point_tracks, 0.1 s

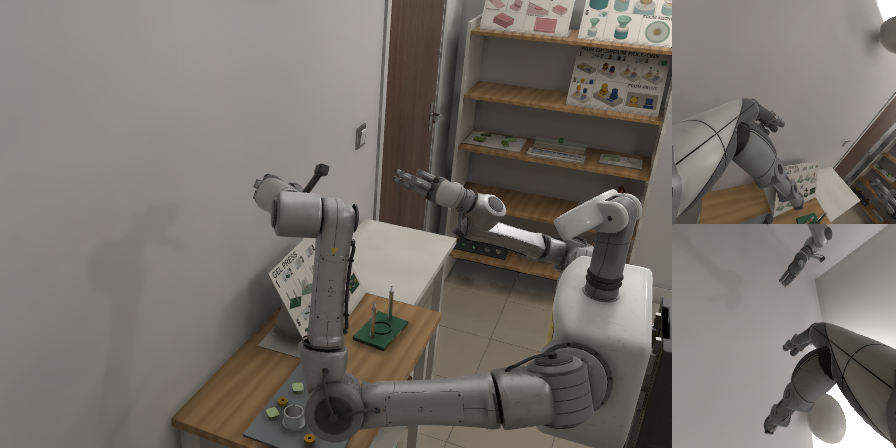R 186 -115 1795, -80 -44 41, -42 -8 -90, 104, tips 9 -10 133, 26 112 135, 6 113 135, -11 44 72. L -77 -60 1373, 38 6 92, 85 38 -37, 104, tips 9 10 133, 25 -112 135, 7 -113 135, -11 -113 131. Base. Camera 1252, 3 -90 -44
0: (445.2, 198.4, 1.746)
1: (413.1, 182.3, 1.851)
2: (397.7, 175.7, 1.739)
3: (0.009, -0.010, 0.133)
4: (0.026, 0.112, 0.135)
5: (0.006, 0.113, 0.135)
6: (-0.011, 0.044, 0.072)
10: (269.0, 186.9, 1.262)
11: (322.8, 204.7, 1.350)
12: (271.8, 182.3, 1.396)
13: (0.009, 0.010, 0.133)
14: (0.025, -0.112, 0.135)
15: (0.007, -0.113, 0.135)
16: (-0.011, -0.113, 0.131)
base: (0.000, 0.000, 0.000)

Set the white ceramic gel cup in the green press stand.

0: (434.8, 199.5, 1.756)
1: (399.4, 210.7, 1.861)
2: (385.5, 181.7, 1.772)
5: (0.007, 0.113, 0.135)
10: (269.0, 186.7, 1.262)
11: (322.8, 204.5, 1.350)
12: (271.9, 182.2, 1.396)
